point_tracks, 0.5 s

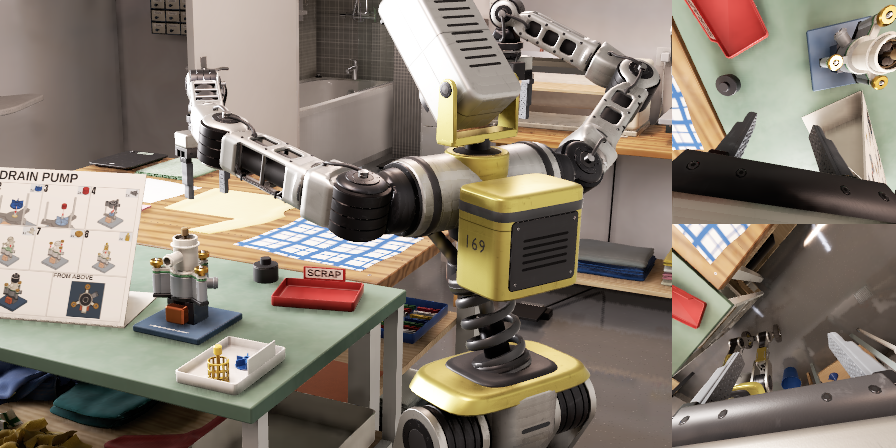R 345 -225 2052, 0 96 27, 84 -14 52, 110. L -258 -69 1978, 0 96 28, -78 17 -60, 69. Base. Camera 704, 0 -96 -27
0: (504.2, 56.0, 2.019)
1: (477.2, 117.2, 2.018)
2: (524.8, 111.7, 2.085)
10: (203.9, 129.3, 1.945)
11: (186.4, 192.0, 1.951)
12: (224.9, 185.4, 2.005)
base: (0.000, 0.000, 0.000)

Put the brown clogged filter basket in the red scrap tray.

0: (504.4, 56.0, 2.019)
1: (477.3, 117.2, 2.018)
2: (524.9, 111.7, 2.085)
10: (204.1, 128.9, 1.945)
11: (186.6, 191.6, 1.951)
12: (225.1, 185.0, 2.004)
base: (0.000, 0.000, 0.177)
